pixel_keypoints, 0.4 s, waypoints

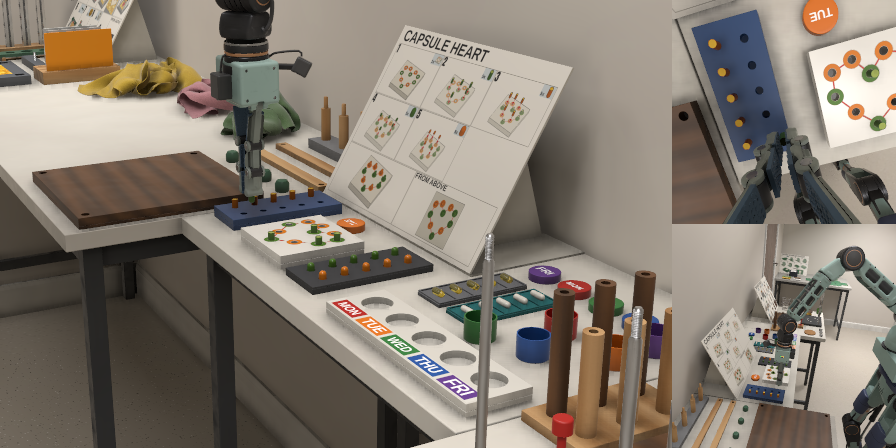R -126 -63 1649, 1 95 32, 46 28 -84, 7. Base. Camera 535, 0 -95 -32

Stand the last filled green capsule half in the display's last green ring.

R442325475441444474446450477 B500500500
